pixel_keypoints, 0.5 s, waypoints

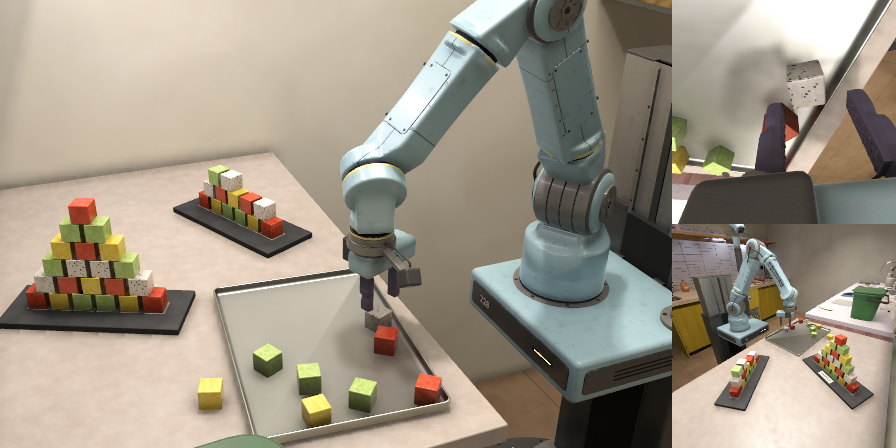R 50 113 1119, 0 90 45, 71 -31 63, 47. Base. Camera 1543, 0 -89 -45

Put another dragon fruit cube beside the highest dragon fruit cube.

R536530515518650515549623514
